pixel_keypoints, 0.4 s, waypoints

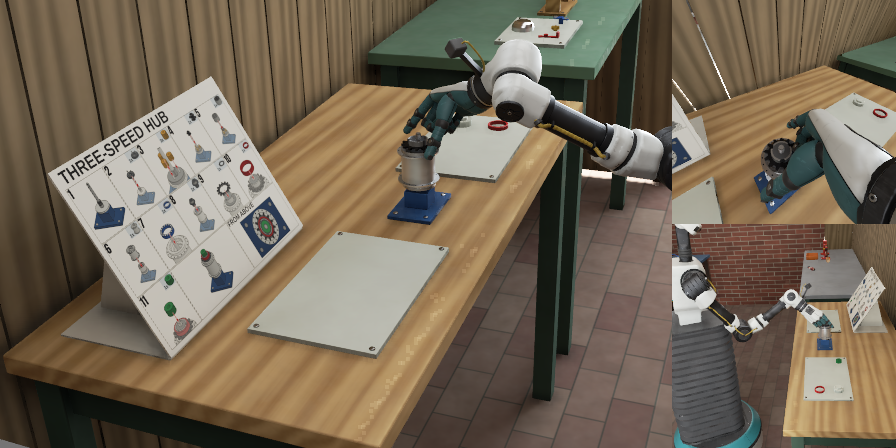R 144 -145 1618, -55 80 26, -24 -45 86, 72, tips 15 -13 123, 15 106 124, 6 44 74, -10 40 64, -21 38 58. Base. Camera 735, -6 -89 -45

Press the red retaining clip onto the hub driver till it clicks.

R633268508600364515587343501t500517499i500482499m500500500r500500501l500501502 B500500500
